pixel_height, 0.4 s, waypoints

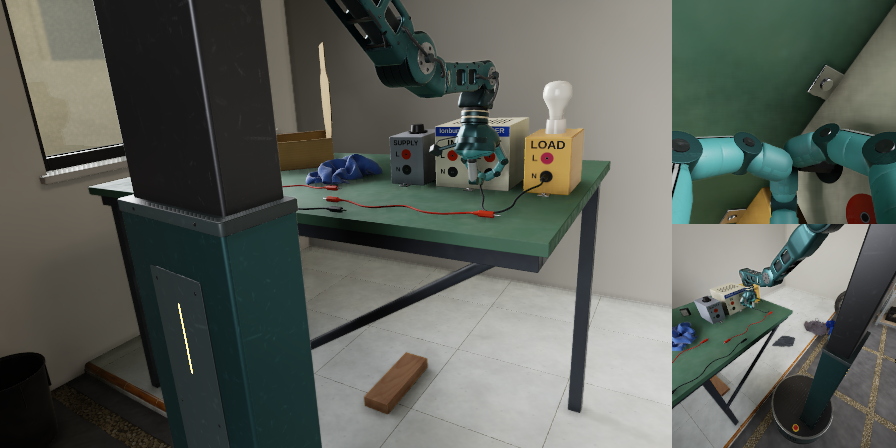R 331 271 1132, 26 89 37, 51 -45 73, 0, tips 0 -4 130, 8 5 139, -8 5 139. Base. Camera 305, -2 30 95, 100 8 0

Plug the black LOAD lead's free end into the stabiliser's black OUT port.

R483179036501500500514t500508494i473485473m527485474
